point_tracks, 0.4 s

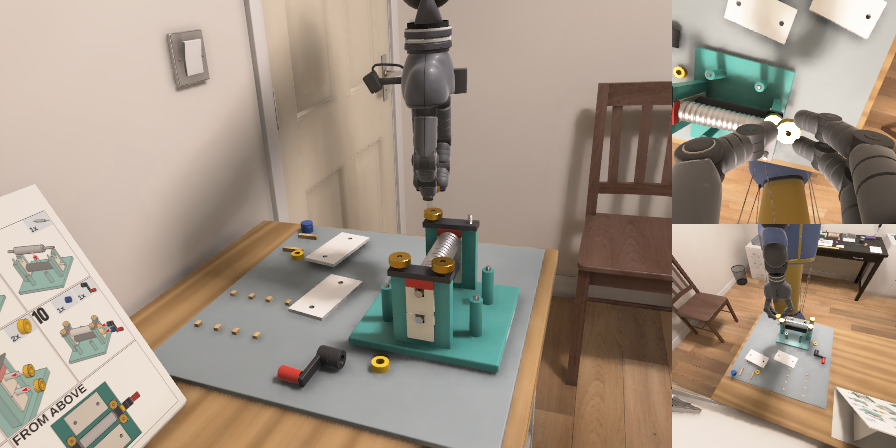R 132 -61 772, 8 92 38, 24 -39 89, 15, tips 0 -18 176, 15 19 178, -15 20 178. Camera 429, -8 -92 -38
0: (427.5, 94.0, 0.726)
1: (427.2, 183.8, 0.757)
2: (429.5, 175.9, 0.788)
3: (0.000, -0.018, 0.176)
4: (0.015, 0.019, 0.178)
5: (-0.015, 0.020, 0.178)

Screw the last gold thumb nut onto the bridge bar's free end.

0: (469.7, 103.9, 0.692)
1: (471.5, 195.5, 0.729)
2: (466.6, 190.5, 0.748)
3: (0.000, -0.007, 0.172)
4: (0.015, 0.011, 0.175)
5: (-0.015, 0.010, 0.175)
